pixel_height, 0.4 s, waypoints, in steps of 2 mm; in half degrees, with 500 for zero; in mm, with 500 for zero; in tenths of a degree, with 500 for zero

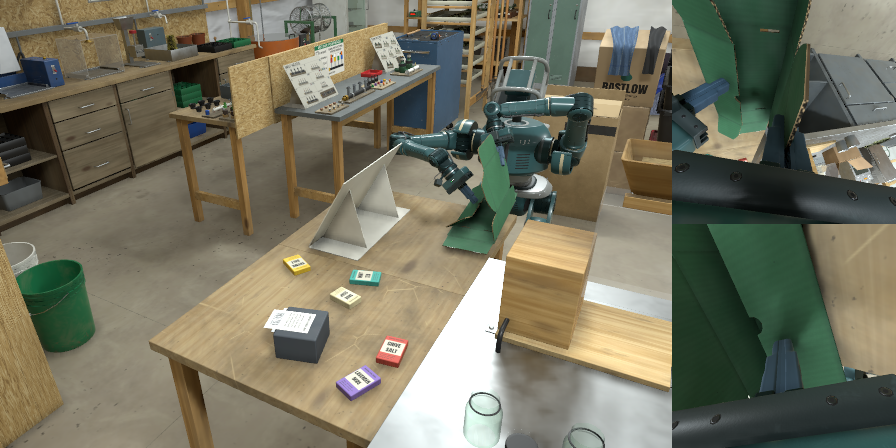R 483 850 1794, 59 66 -46, -53 75 39, 0. L 580 721 1833, 4 76 -64, 84 -38 -39, 3. Base. Camera 1696, -2 46 89, 100 4 0

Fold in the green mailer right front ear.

R468177459507498522501 L516165487519506527497 B500500500
